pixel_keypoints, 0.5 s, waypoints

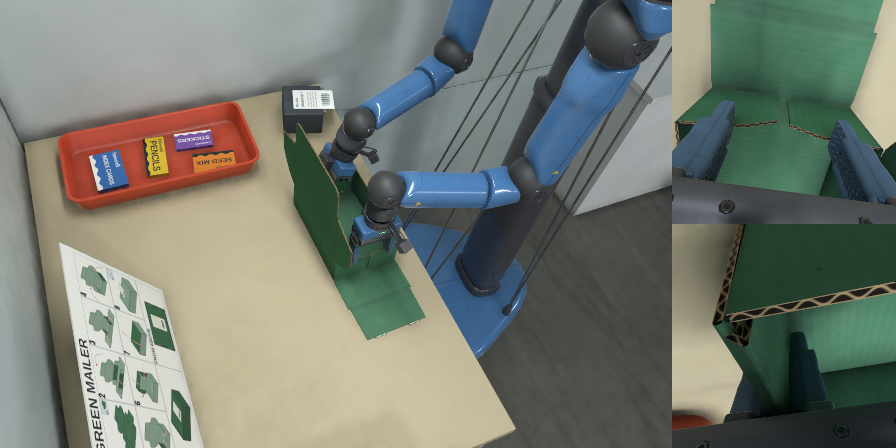R -35 -89 1545, -40 66 63, 41 75 -52, 14. L 79 63 1369, -9 59 80, -92 27 -30, 78. Base. Camera 1996, 8 -59 -80

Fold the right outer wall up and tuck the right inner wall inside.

R503409514483452512486462516 L540496505513553505553533506 B500500500
